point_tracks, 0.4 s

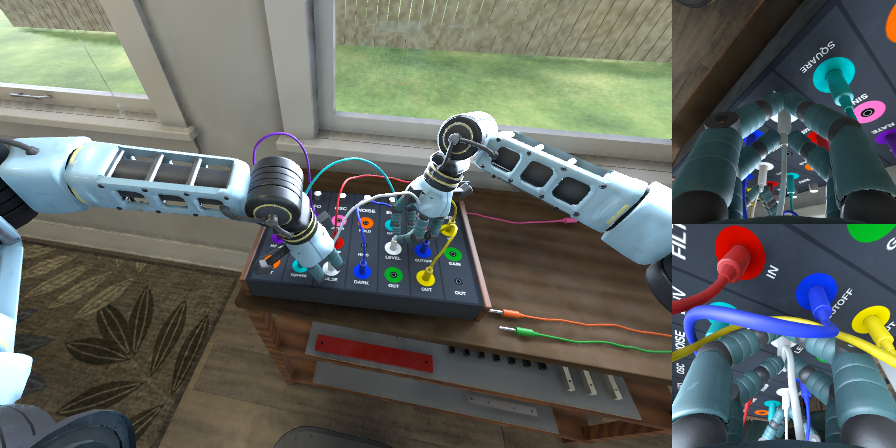R 145 21 566, -25 71 66, 34 70 -62, 0, tips 19 -6 128, 19 4 128, -19 8 129, -19 -8 129. L -24 76 522, 23 52 83, -58 -61 54, 0, tips 18 6 132, 19 -6 132, -19 -10 131, -19 10 130. Base. Camera 537, 0 -67 -74
0: (434.0, 187.1, 0.487)
1: (403.0, 229.9, 0.572)
2: (407.9, 237.0, 0.560)
3: (0.019, -0.006, 0.128)
4: (0.019, 0.004, 0.128)
5: (-0.019, 0.008, 0.129)
6: (-0.019, -0.008, 0.129)
10: (301.5, 232.0, 0.423)
11: (319.3, 259.4, 0.528)
12: (325.2, 266.7, 0.517)
13: (0.018, 0.006, 0.132)
14: (0.019, -0.006, 0.132)
15: (-0.019, -0.010, 0.131)
16: (-0.019, 0.010, 0.130)
base: (0.000, 0.000, 0.000)

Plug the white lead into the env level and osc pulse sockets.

0: (433.5, 186.9, 0.488)
1: (400.8, 226.6, 0.579)
2: (410.5, 240.6, 0.554)
3: (0.019, -0.019, 0.131)
4: (0.019, 0.019, 0.131)
5: (-0.019, 0.019, 0.131)
6: (-0.019, -0.019, 0.131)
10: (302.5, 230.8, 0.425)
11: (316.8, 256.2, 0.534)
12: (328.0, 270.0, 0.513)
13: (0.018, 0.018, 0.131)
14: (0.019, -0.017, 0.131)
15: (-0.019, -0.018, 0.131)
16: (-0.019, 0.018, 0.131)
